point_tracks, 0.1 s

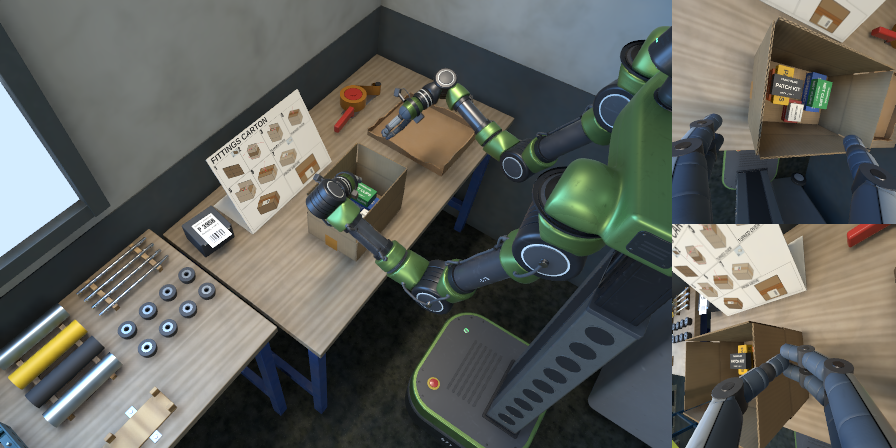R 165 -295 1605, -61 55 57, 51 -28 81, 0, tips 0 -3 144, 12 5 146, -12 5 146. L 29 -64 1400, 8 25 97, 50 -85 18, 126, tips 0 75 146, 12 -74 147, -12 -74 146. Base. Camera 1368, 1 -58 -82
0: (411.4, 107.4, 1.536)
1: (384.3, 132.8, 1.597)
2: (386.9, 132.0, 1.613)
3: (0.000, -0.003, 0.144)
4: (0.012, 0.005, 0.146)
5: (-0.012, 0.005, 0.146)
10: (342.4, 187.1, 1.285)
11: (357.7, 179.1, 1.413)
12: (332.3, 222.3, 1.388)
13: (0.000, 0.075, 0.146)
14: (0.012, -0.074, 0.147)
15: (-0.012, -0.074, 0.146)
base: (0.000, 0.000, 0.000)

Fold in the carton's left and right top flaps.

0: (411.4, 107.4, 1.536)
1: (384.3, 132.9, 1.596)
2: (386.9, 132.1, 1.612)
4: (0.012, 0.004, 0.146)
5: (-0.012, 0.004, 0.146)
10: (347.4, 184.5, 1.291)
11: (362.8, 176.9, 1.419)
12: (334.4, 218.0, 1.396)
